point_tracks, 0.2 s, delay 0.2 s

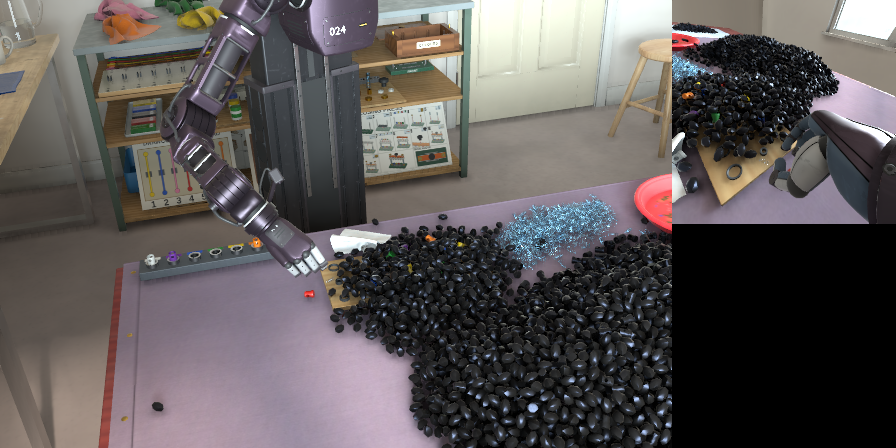R -35 71 1264, 43 58 69, 62 37 -69, 6, tips 15 26 91, 15 53 92, 5 36 63, -9 34 56, -18 33 50. Base. Camera 733, -7 -87 -49
0: (282.4, 224.0, 1.182)
1: (310.9, 260.7, 1.273)
2: (319.7, 266.7, 1.255)
3: (0.015, 0.026, 0.091)
4: (0.015, 0.053, 0.092)
5: (0.005, 0.036, 0.063)
6: (-0.009, 0.034, 0.056)
7: (-0.018, 0.033, 0.050)
base: (0.000, 0.000, 0.000)

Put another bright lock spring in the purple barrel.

0: (285.9, 240.3, 1.190)
1: (316.8, 272.9, 1.283)
2: (325.8, 278.7, 1.265)
7: (-0.018, 0.033, 0.049)
